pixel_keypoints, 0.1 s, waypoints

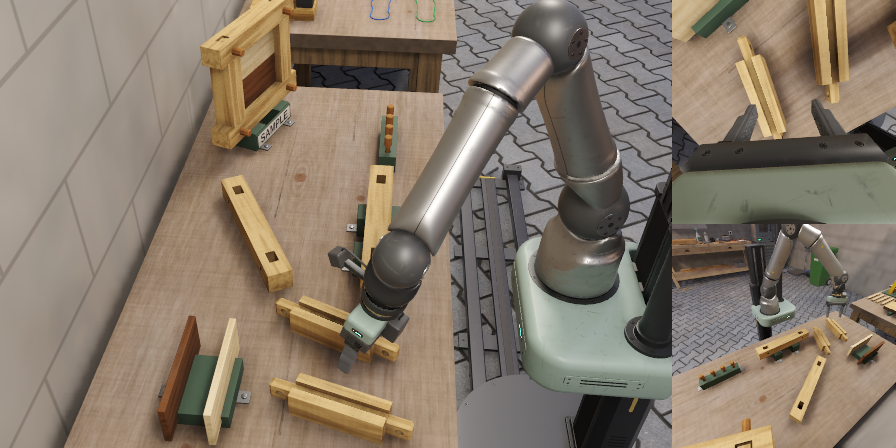R 38 191 1121, -22 65 73, 56 -53 64, 74. Base. Camera 1006, 0 -76 -65

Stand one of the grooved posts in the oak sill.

R555679492517776486538707493 B500500500
